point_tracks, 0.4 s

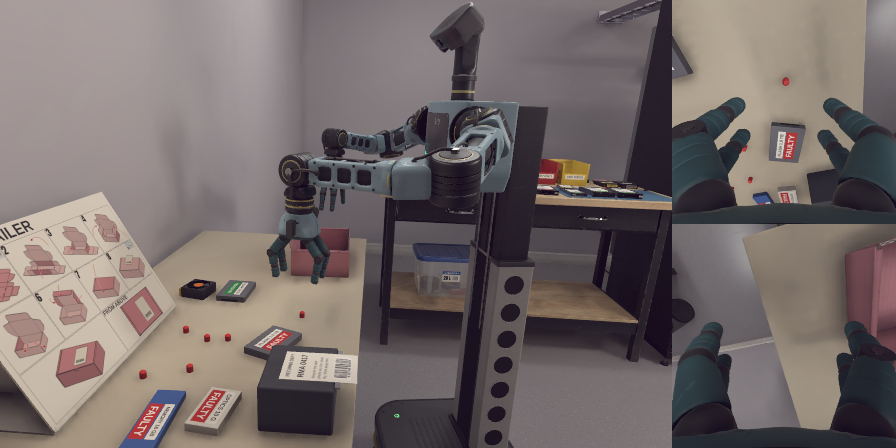R -12 -72 1574, -3 97 25, -30 23 -93, 112, tips 19 -67 131, 19 66 131, -19 66 131, -19 -66 131. L -80 102 978, -3 96 26, 94 12 -33, 74, tips 19 45 131, 19 -45 131, -19 -44 131, -19 45 131. Base. Camera 464, 3 -97 -25
0: (332.8, 167.6, 1.543)
1: (337.2, 198.7, 1.635)
2: (325.7, 206.0, 1.513)
3: (0.019, -0.067, 0.131)
4: (0.019, 0.066, 0.131)
5: (-0.019, 0.066, 0.131)
6: (-0.019, -0.066, 0.131)
10: (298.4, 216.5, 0.947)
11: (317.8, 274.1, 0.962)
12: (278.2, 267.2, 0.993)
13: (0.019, 0.045, 0.131)
14: (0.019, -0.045, 0.131)
15: (-0.019, -0.044, 0.131)
16: (-0.019, 0.045, 0.131)
base: (0.000, 0.000, 0.000)

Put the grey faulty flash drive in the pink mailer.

0: (332.7, 167.7, 1.543)
1: (337.2, 198.8, 1.635)
2: (325.7, 206.0, 1.513)
5: (-0.019, 0.065, 0.131)
10: (273.8, 229.5, 0.844)
11: (298.3, 295.2, 0.852)
12: (251.6, 284.5, 0.896)
13: (0.019, 0.051, 0.131)
14: (0.019, -0.051, 0.131)
15: (-0.019, -0.051, 0.131)
16: (-0.019, 0.051, 0.131)
